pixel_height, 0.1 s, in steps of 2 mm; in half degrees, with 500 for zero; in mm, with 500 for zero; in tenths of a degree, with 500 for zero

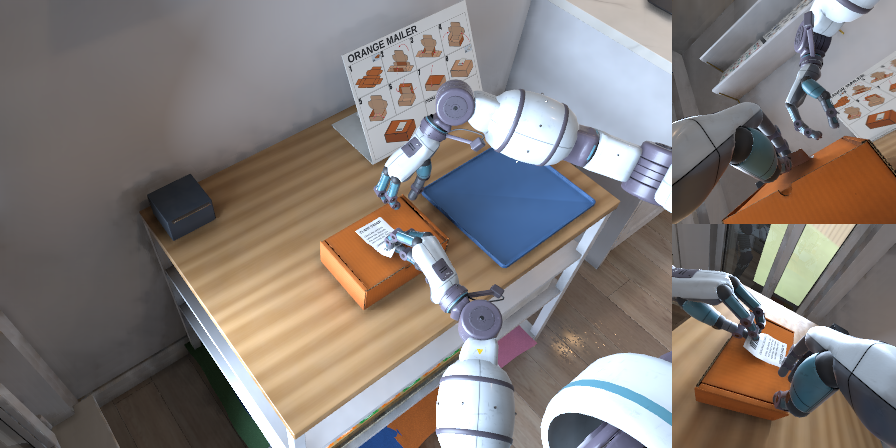R 168 1071 908, 2 100 -2, -90 1 -44, 27, tips 22 34 153, 30 81 154, 6 81 154. L 150 1085 780, -56 53 64, 33 85 -41, 0, tips 22 -51 152, 30 -66 154, 6 -67 153. Base. Camera 1996, 1 79 61, 100 -1 0

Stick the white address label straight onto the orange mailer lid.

R403196463500500500499t500499500i499500500m500500500 L398244455t502494498i500505498m500503499 B500500500
